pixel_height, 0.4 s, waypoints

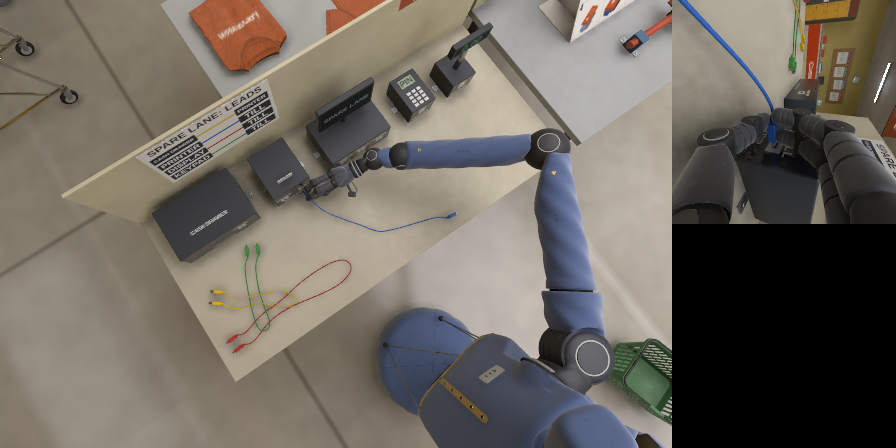R -87 1278 329, -86 29 -41, -28 -96 -8, 3, tips 0 -29 181, 15 -6 166, -15 -1 170. Base. Camera 1339, 1 99 17, 100 -1 0

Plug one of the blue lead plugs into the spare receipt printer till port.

R307192061500500500497t500515496i500490493m500492496 B500500500
